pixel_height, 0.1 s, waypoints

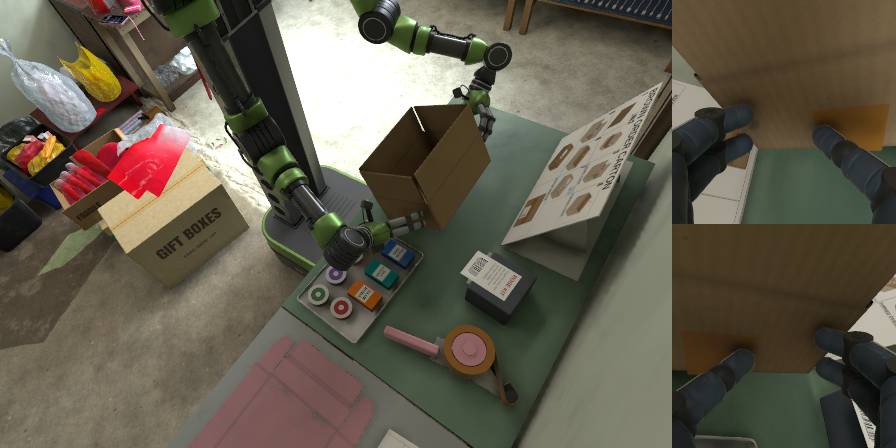R 49 897 566, 86 26 44, 47 -75 -47, 42, tips 0 -30 146, 12 30 147, -12 30 146. L 236 895 810, -20 26 -95, -58 75 32, 41, tips 0 29 146, 12 -30 146, -12 -30 146. Base. Camera 1007, -14 84 53, 99 16 0

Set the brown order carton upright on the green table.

R415221093507506512504t500497501i500500500m500501500 L471145094510495511504t500505501i500500500m500500500 B500500500
